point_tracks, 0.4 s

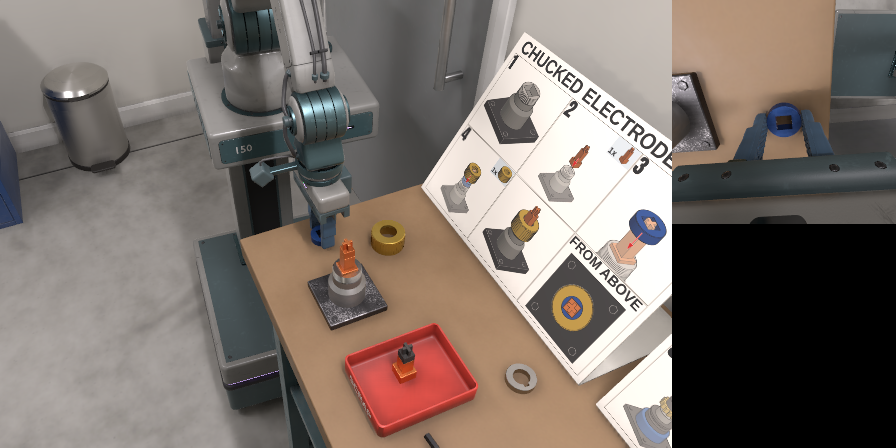R -22 11 968, 1 71 71, -40 -65 65, 37. Base. Camera 712, -1 -70 -71
0: (319.0, 172.6, 0.883)
1: (328.0, 241.8, 0.949)
2: (314.3, 218.5, 0.986)
base: (0.000, 0.000, 0.000)

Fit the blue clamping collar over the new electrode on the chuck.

0: (319.2, 168.2, 0.876)
1: (326.2, 234.7, 0.948)
2: (316.3, 218.0, 0.974)
